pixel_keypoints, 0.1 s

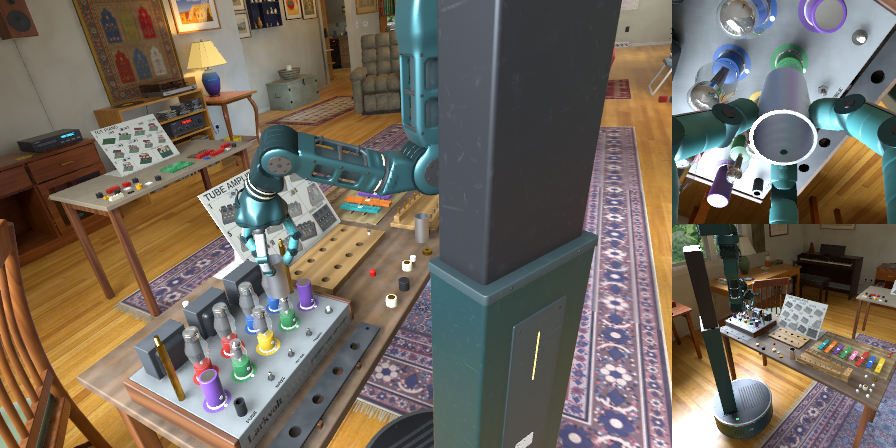R -124 75 793, 11 88 45, 84 16 -51, 35, tips 0 -27 152, 23 13 152, -21 12 152. Base. Camera 627, -12 -88 -45

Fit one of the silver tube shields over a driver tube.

R427480506431558500446565510t500509497i489491495m509494496 B500500500
